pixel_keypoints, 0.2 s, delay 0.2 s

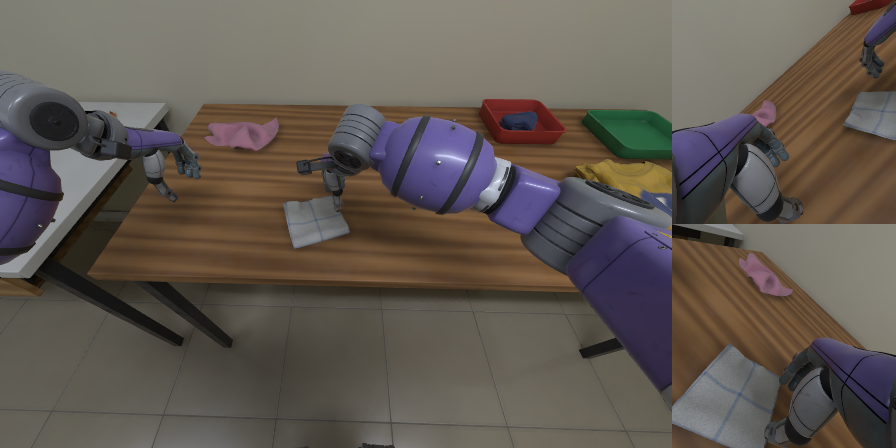R -5 -62 580, 2 67 74, -24 -72 66, 50, tips 15 14 124, 21 79 125, 4 79 125, -13 79 122. L -294 -78 499, -1 62 78, -25 76 -60, 50, tips 15 -15 124, 21 -79 125, 4 -79 126, -13 -79 122. Base. Head 0 52. Camera 507, 0 -62 -78

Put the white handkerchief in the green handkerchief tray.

R483429489492511491482478490t500500500i500499500r500500500 L312352500335459496359420503t500500500i500500500m500500500r500499500 E500500
